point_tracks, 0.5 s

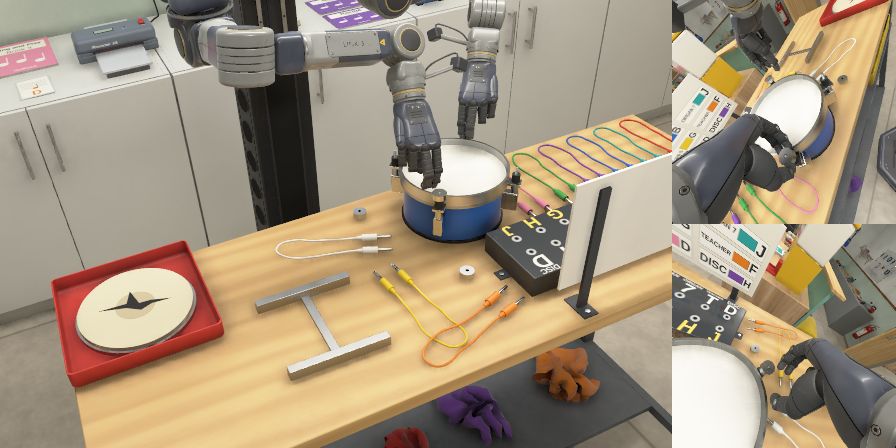R 164 -91 1278, 6 80 60, 17 58 -80, 36, tips 14 21 124, 24 72 125, 7 72 125, -10 39 63, -22 40 58. L 277 -201 1459, 6 79 61, 24 -60 76, 19, tips 15 -30 123, 23 -65 125, 6 -64 124, -9 -40 59, -21 -40 54. Base. Camera 866, -6 -80 -60
0: (425.0, 115.5, 1.206)
1: (419.9, 165.8, 1.300)
2: (428.2, 181.7, 1.255)
3: (0.014, 0.021, 0.124)
4: (0.024, 0.072, 0.125)
5: (0.007, 0.072, 0.125)
6: (-0.010, 0.039, 0.063)
7: (-0.022, 0.040, 0.058)
10: (470.1, 75.2, 1.386)
11: (467.4, 123.2, 1.474)
12: (465.6, 132.4, 1.444)
13: (0.015, -0.030, 0.123)
14: (0.023, -0.065, 0.125)
15: (0.006, -0.064, 0.124)
16: (-0.009, -0.040, 0.059)
17: (-0.021, -0.040, 0.054)
base: (0.000, 0.000, 0.000)

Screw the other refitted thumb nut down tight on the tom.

0: (379.7, 110.5, 1.265)
1: (369.4, 161.9, 1.352)
2: (392.8, 170.7, 1.322)
3: (0.015, 0.021, 0.124)
6: (-0.010, 0.040, 0.066)
7: (-0.022, 0.039, 0.060)
10: (469.6, 74.9, 1.386)
11: (471.1, 126.2, 1.462)
12: (461.0, 128.7, 1.456)
13: (0.017, -0.049, 0.117)
14: (0.021, -0.052, 0.121)
15: (0.005, -0.056, 0.121)
16: (-0.010, -0.041, 0.057)
17: (-0.021, -0.041, 0.051)
